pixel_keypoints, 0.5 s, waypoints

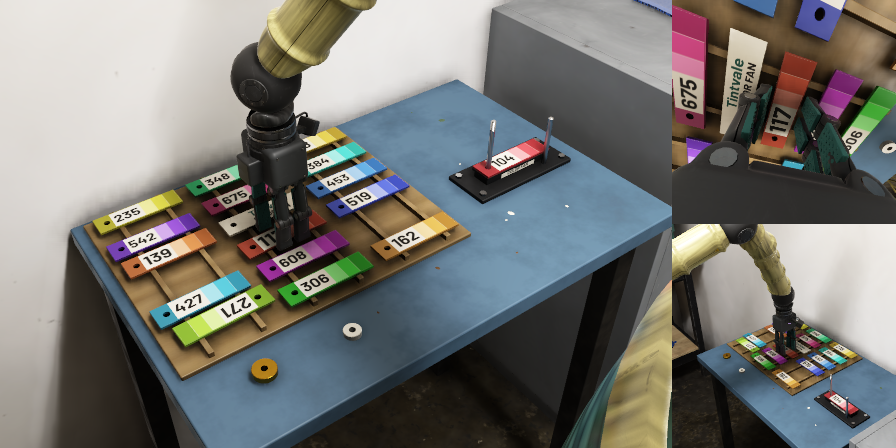R -76 -1 1074, 4 77 63, 58 50 -64, 42. Base. Camera 1500, -3 -77 -64

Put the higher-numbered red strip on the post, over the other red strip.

R438396502434485502457517502 B500500500
